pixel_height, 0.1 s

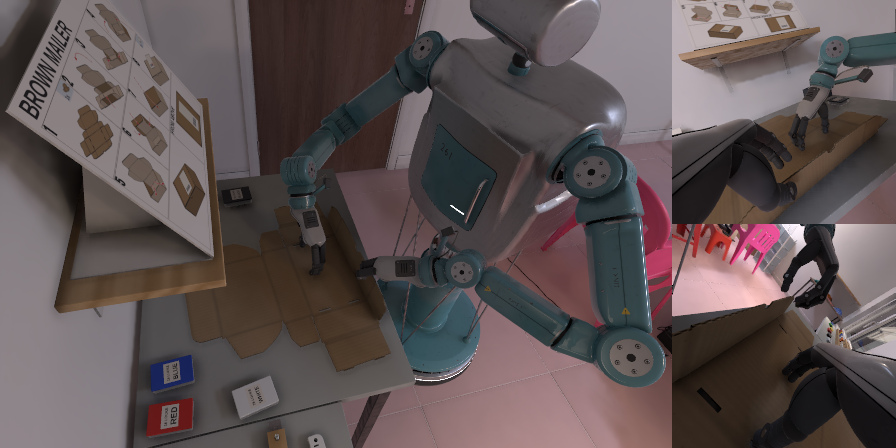R 2 806 625, -9 99 -7, 40 -2 -92, 79, tips 15 0 125, 20 95 125, 4 93 125. L 155 741 539, -25 87 43, 97 21 15, 27, tips 9 -30 122, 21 -72 126, 4 -72 125. Base. Camera 822, 6 73 68, 100 -9 0

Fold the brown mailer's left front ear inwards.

R308258000504500500499t501499500i501498501m500499500 L393277088513505488505t505506502i499500500m500500500 B500500500
